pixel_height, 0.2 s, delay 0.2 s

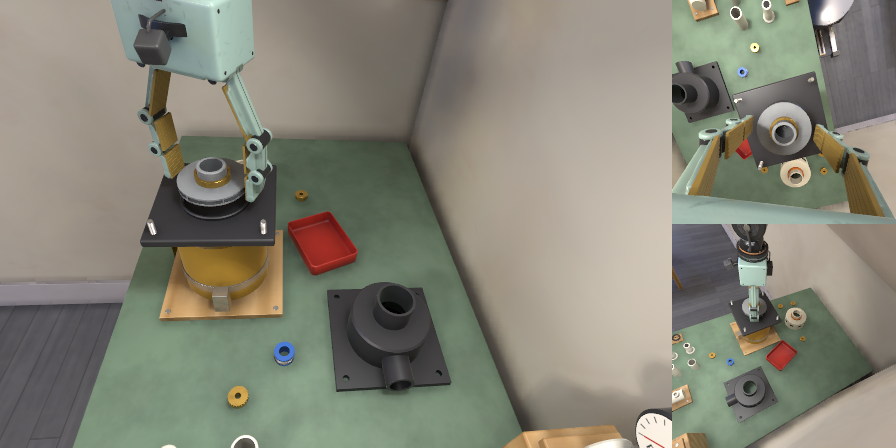R -146 350 443, 0 100 0, -95 0 31, 118. Camera 581, 7 70 71, 100 -9 0

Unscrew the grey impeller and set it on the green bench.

R212173231500500500454
